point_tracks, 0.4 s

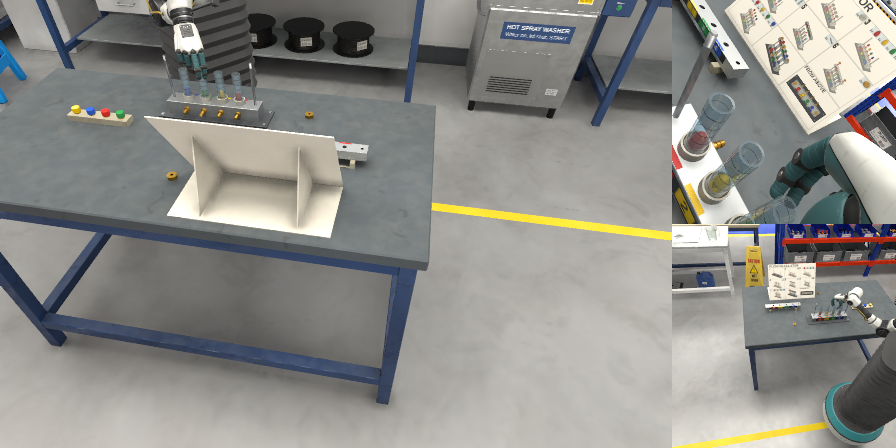R -412 -461 1387, 0 73 69, 34 65 -68, 25, tips 14 27 124, 23 67 125, 6 68 125, -10 43 56, -22 42 51. Base. Camera 1663, 1 -70 -71
0: (191.0, 31.3, 1.304)
1: (198.6, 68.3, 1.402)
2: (200.6, 74.6, 1.371)
3: (0.014, 0.027, 0.124)
4: (0.023, 0.067, 0.125)
5: (0.006, 0.068, 0.125)
6: (-0.010, 0.043, 0.056)
7: (-0.022, 0.042, 0.051)
base: (0.000, 0.000, 0.000)

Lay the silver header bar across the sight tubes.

0: (185.1, 19.9, 1.276)
1: (193.4, 58.2, 1.375)
2: (194.9, 64.9, 1.341)
3: (0.015, 0.023, 0.124)
4: (0.023, 0.070, 0.125)
5: (0.006, 0.070, 0.125)
6: (-0.010, 0.040, 0.063)
7: (-0.021, 0.040, 0.057)
